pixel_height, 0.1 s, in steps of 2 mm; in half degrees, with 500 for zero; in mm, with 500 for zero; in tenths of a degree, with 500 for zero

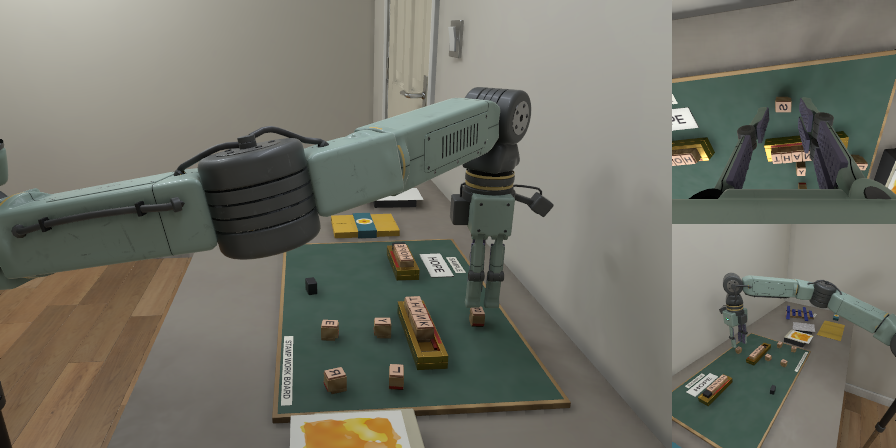R 203 356 695, 0 100 -1, -6 -1 -100, 38. Base. Camera 1226, 0 35 94, 100 1 0

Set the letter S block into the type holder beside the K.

R478289433500500500500 B500500500
